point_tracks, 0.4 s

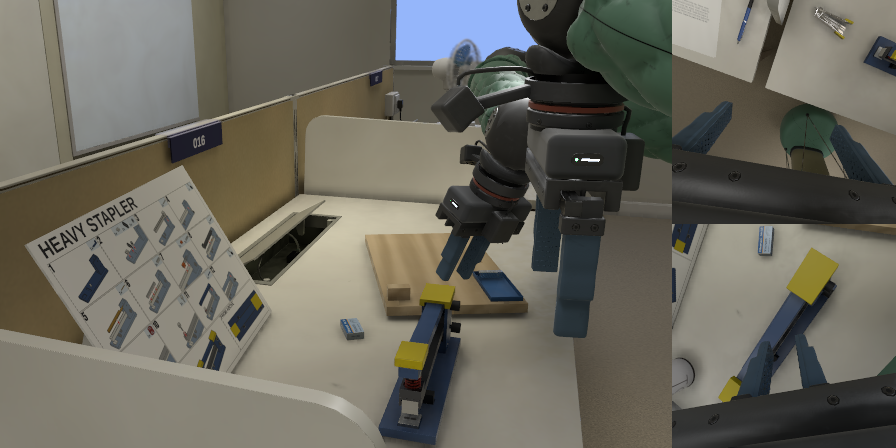R 162 61 882, -29 81 51, 86 -1 52, 26. L 166 45 490, 1 95 30, 16 -29 94, 110. Camera 500, 0 -95 -30
0: (491.4, 194.2, 0.821)
1: (441.4, 269.0, 0.870)
2: (467.4, 267.3, 0.894)
10: (572.2, 123.5, 0.454)
11: (543.7, 253.8, 0.551)
12: (571.5, 320.8, 0.429)

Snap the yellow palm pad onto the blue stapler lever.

0: (520.8, 231.6, 0.893)
1: (461.9, 294.4, 0.930)
2: (473.1, 286.0, 0.969)
10: (571.8, 123.6, 0.455)
11: (543.4, 254.1, 0.551)
12: (571.1, 320.7, 0.429)
